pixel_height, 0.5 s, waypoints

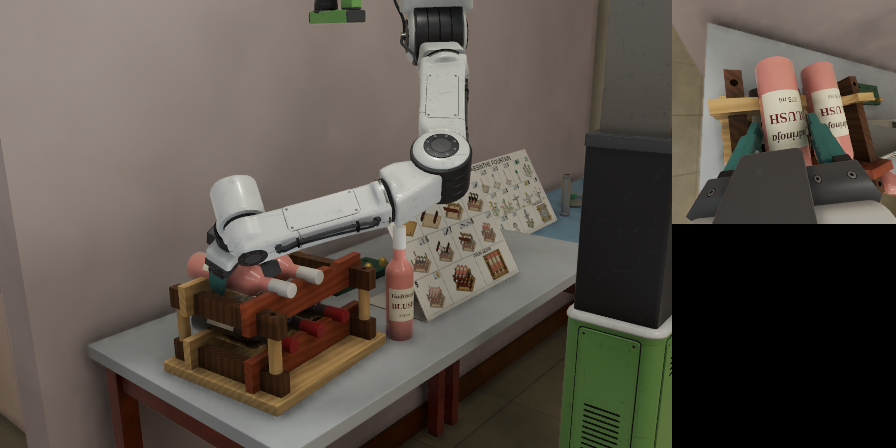R -204 425 1184, -20 74 65, 52 -48 70, 66. Base. Camera 619, -1 27 96, 100 3 0

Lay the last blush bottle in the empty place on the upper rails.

R222256228500500500500 B500500500
